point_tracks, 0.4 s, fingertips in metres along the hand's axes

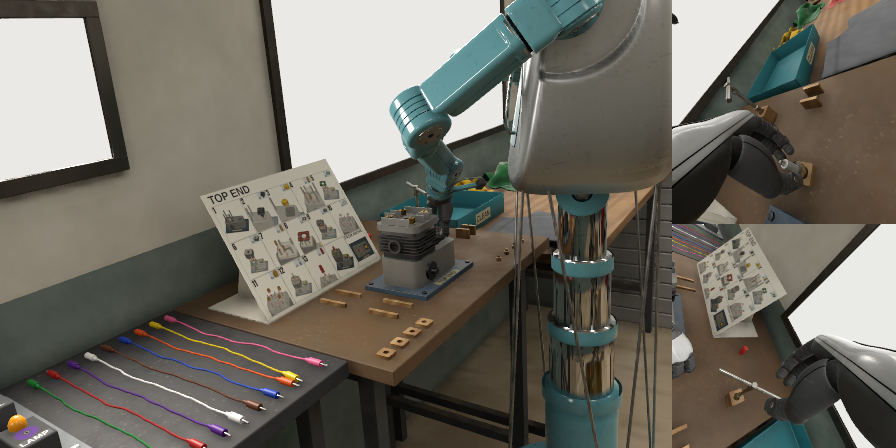R 263 -233 1603, 10 96 26, -99 9 8, 29, tips 15 25 124, 21 69 125, 4 69 126. L 274 27 1490, 11 96 26, 12 25 -96, 26, tips 15 -26 124, 24 -67 125, 6 -67 125. Base. Camera 498, -10 -96 -26
0: (427.4, 94.5, 1.571)
1: (439.2, 137.8, 1.601)
2: (421.2, 139.5, 1.604)
3 thumb: (0.015, 0.025, 0.124)
4 index: (0.021, 0.069, 0.125)
5 middle: (0.004, 0.069, 0.126)
10: (438.6, 188.0, 1.458)
11: (444.1, 235.9, 1.468)
12: (438.8, 231.1, 1.512)
13 thumb: (0.015, -0.026, 0.124)
14 index: (0.024, -0.067, 0.125)
15 middle: (0.006, -0.067, 0.125)
base: (0.000, 0.000, 0.000)

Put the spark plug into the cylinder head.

0: (427.5, 94.5, 1.571)
1: (439.1, 137.8, 1.601)
2: (421.2, 139.5, 1.605)
3 thumb: (0.015, 0.024, 0.124)
10: (438.5, 187.9, 1.458)
11: (443.1, 235.1, 1.474)
12: (439.4, 231.7, 1.505)
13 thumb: (0.015, -0.034, 0.124)
14 index: (0.024, -0.060, 0.125)
15 middle: (0.006, -0.060, 0.125)
